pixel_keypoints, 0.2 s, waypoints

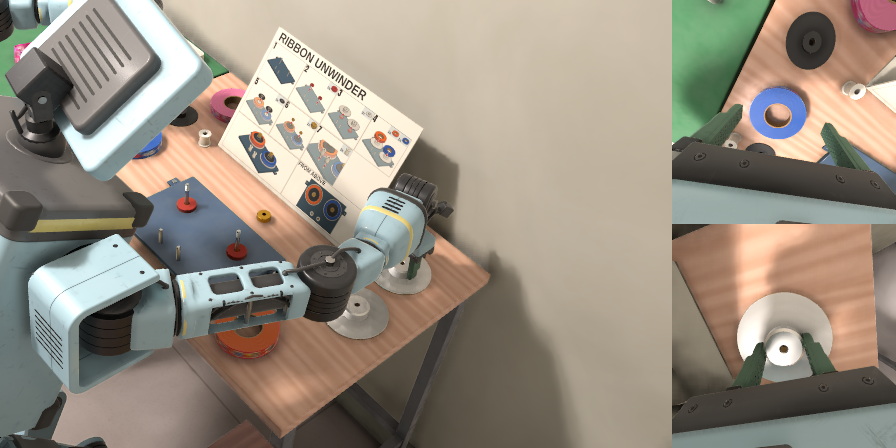R 136 83 1664, -5 65 76, 65 60 -47, 51. L -423 -284 1788, -16 71 69, 90 39 -20, 110. Base. Camera 2054, 15 -71 -69

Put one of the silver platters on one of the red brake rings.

R572497496556540494575567497
